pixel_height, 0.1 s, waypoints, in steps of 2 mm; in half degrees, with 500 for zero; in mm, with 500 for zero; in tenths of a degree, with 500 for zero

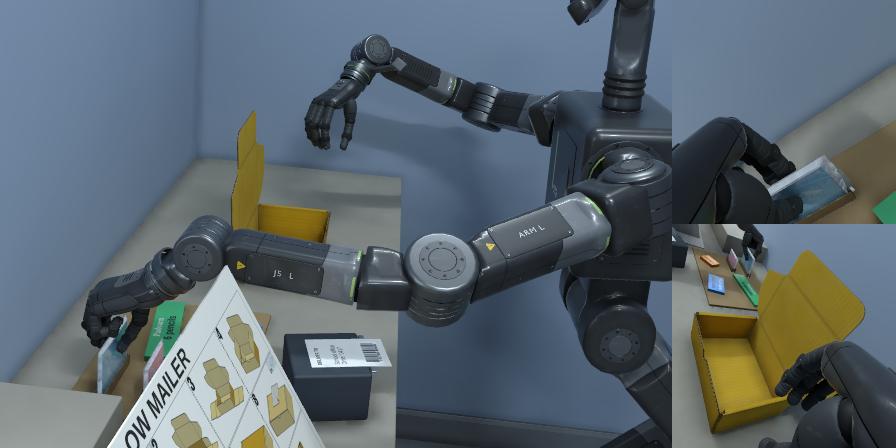R 36 479 1665, 0 97 -24, -71 -17 -68, 39, tips 15 20 125, 21 74 125, 4 74 125, -12 75 121, -28 77 109. L -265 612 1027, -15 98 9, 98 16 -9, 3, tips 15 -36 125, 24 -54 126, 6 -55 125, -10 -40 64, -21 -39 57. Base. Camera 1502, 3 37 93, 100 -8 0

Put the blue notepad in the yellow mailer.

R334142511500500500501t500499500i500501500m500500500r500501500l500501500 L113341445501501500497t502484493i498511496m499508497r500500497l501500497 B500500500
